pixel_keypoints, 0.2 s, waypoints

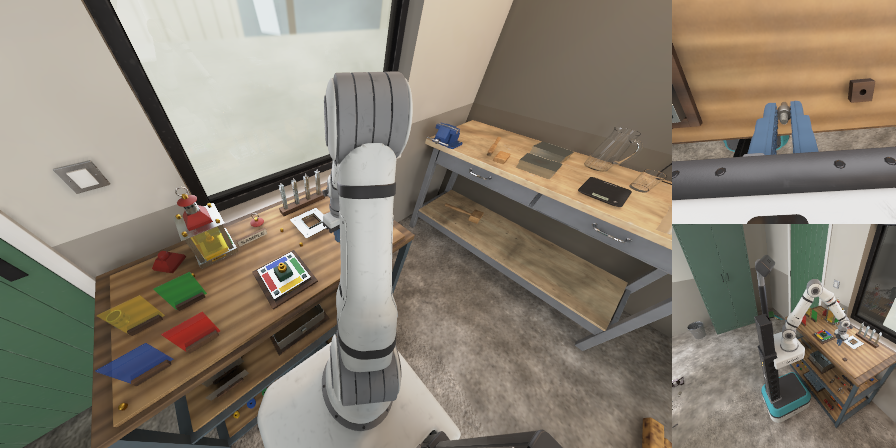R 14 47 804, 0 71 71, 80 -42 42, 12. Base. Camera 707, 0 -72 -70

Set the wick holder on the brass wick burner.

R485486459484526466489522460 B500500500
